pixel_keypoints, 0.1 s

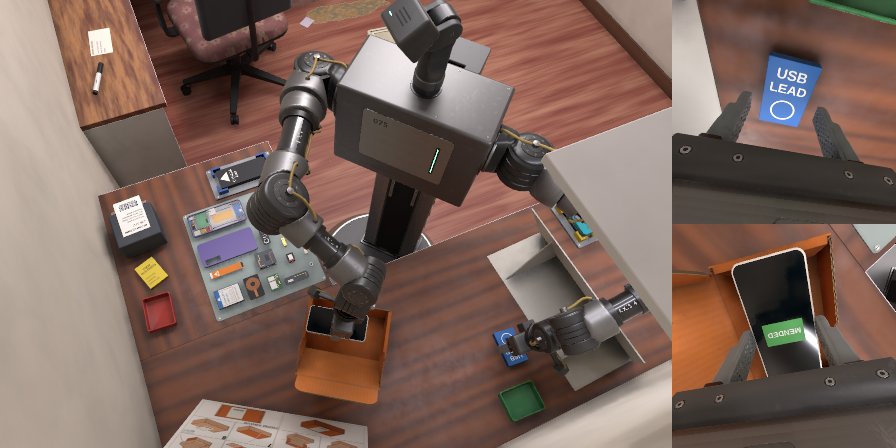R 5 248 1276, -17 42 89, 18 -88 45, 68. L 472 314 1325, -8 34 94, -95 27 -17, 71. Base. Camera 1352, 3 -46 -89

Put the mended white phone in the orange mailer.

R520630507508672507513626505 L698669500 B500500500
